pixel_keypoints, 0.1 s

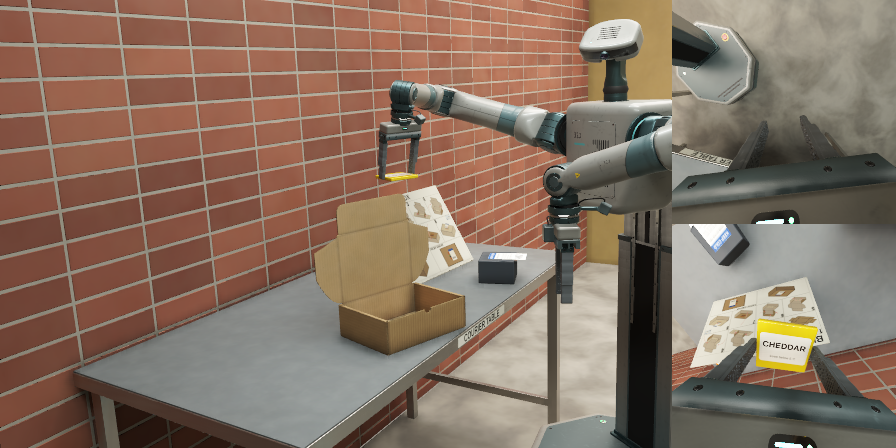R 195 -163 2133, -4 92 39, -89 14 -44, 99. L 515 156 1506, 7 98 20, -17 21 -96, 60. Base. Camera 624, -6 -98 -20

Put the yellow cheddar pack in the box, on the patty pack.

R573369466583422467557428465 L725525500 B500500500
